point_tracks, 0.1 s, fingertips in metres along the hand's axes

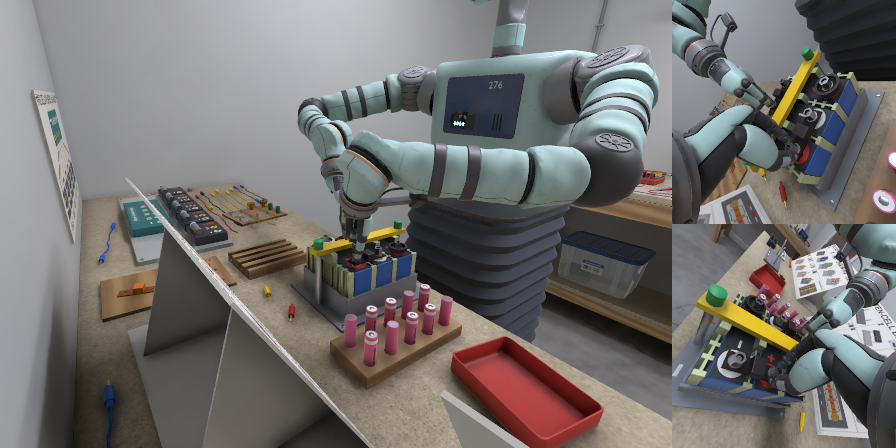R 21 13 716, -2 94 35, 20 35 -91, 2, tips 13 29 104, 13 50 105, 5 37 58. L 38 52 607, -1 94 33, 19 32 -93, 1, tips 11 -30 104, 15 -50 105, 5 -37 58. Base. Camera 378, 2 -94 -34
0: (346.6, 173.6, 0.674)
1: (343.5, 227.0, 0.726)
2: (345.9, 230.8, 0.706)
3 thumb: (0.013, 0.029, 0.104)
4 index: (0.013, 0.050, 0.105)
5 middle: (0.005, 0.037, 0.058)
10: (357.9, 187.1, 0.567)
11: (357.2, 254.2, 0.597)
12: (354.3, 249.6, 0.616)
13 thumb: (0.011, -0.030, 0.104)
14 index: (0.015, -0.050, 0.105)
15 middle: (0.005, -0.037, 0.058)
base: (0.000, 0.000, 0.000)

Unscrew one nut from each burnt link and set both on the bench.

0: (346.9, 173.3, 0.673)
1: (341.6, 227.3, 0.723)
2: (347.8, 230.1, 0.708)
3 thumb: (0.014, 0.042, 0.100)
4 index: (0.015, 0.036, 0.100)
5 middle: (0.005, 0.036, 0.056)
10: (358.7, 187.0, 0.565)
11: (360.1, 253.7, 0.598)
12: (352.6, 250.1, 0.613)
13 thumb: (0.015, -0.044, 0.099)
14 index: (0.016, -0.035, 0.099)
15 middle: (0.005, -0.037, 0.056)
